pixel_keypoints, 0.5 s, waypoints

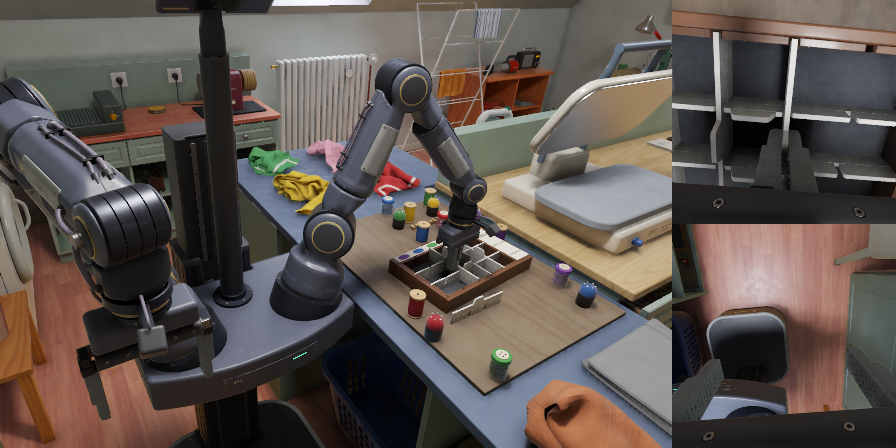R -215 194 573, -4 87 50, -84 24 -49, 110. L 303 105 1237, -4 87 50, -80 27 -54, 4. Base. Camera 1598, 4 -87 -50

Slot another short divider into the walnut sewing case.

R306622500 L622504505612565506616562503 B500500500
